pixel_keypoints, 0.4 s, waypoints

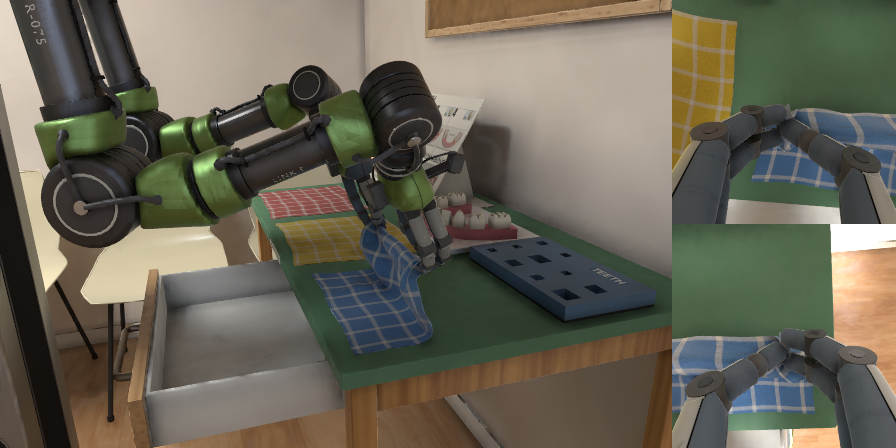R 127 47 710, 36 85 38, 29 28 -91, 0, tips 0 -7 142, 12 6 144, -12 5 145. L 67 -8 899, 36 86 37, 29 28 -92, 0, tips 0 5 142, 12 -6 144, -12 -7 144. Base. Camera 1147, -4 -95 -30

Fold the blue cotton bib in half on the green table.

R553440495t500514493i500489495m500489495 L501405496532498497527494497t500487493i500511495m500510495 B500500500
